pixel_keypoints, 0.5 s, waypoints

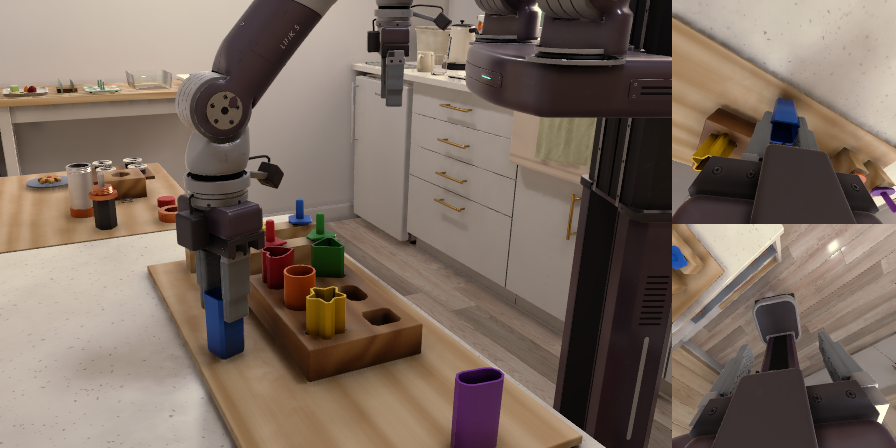R 102 -237 1178, 0 95 33, -2 -33 95, 94. L -128 89 729, -1 94 33, -71 -24 66, 34. Base. Camera 397, 1 -95 -32

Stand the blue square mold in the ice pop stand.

R556206500557314500551302500 L412357466404509468427527468 B499500500
